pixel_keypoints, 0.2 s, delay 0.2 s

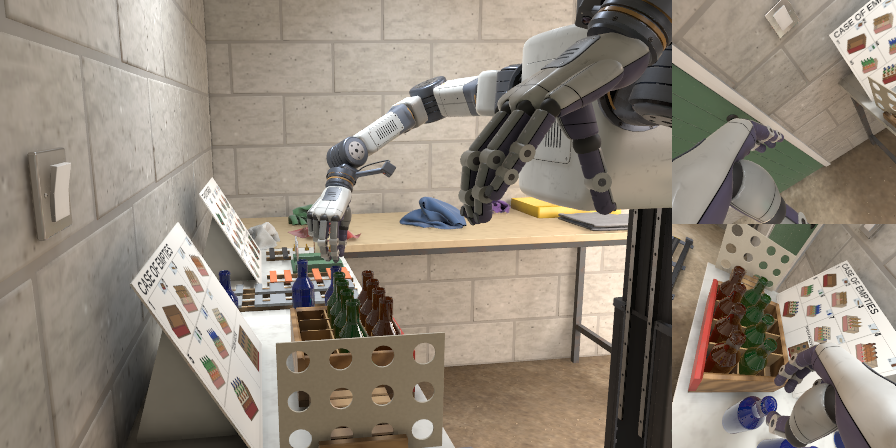R 1 60 1218, 2 99 17, -39 16 -91, 30, tips 15 25 124, 24 70 126, 6 70 125, -10 40 66, -21 39 60. L 172 -18 496, 2 98 19, 99 -4 12, 96, tips 15 12 123, 21 -106 124, 4 -106 125, -13 -107 122, -28 -104 102. Base. Camera 467, -2 -98 -19

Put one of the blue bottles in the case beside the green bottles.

R498463502504544505494552500t500500500i500501500m500500500r500500499l500500499 L708248501 B500500500
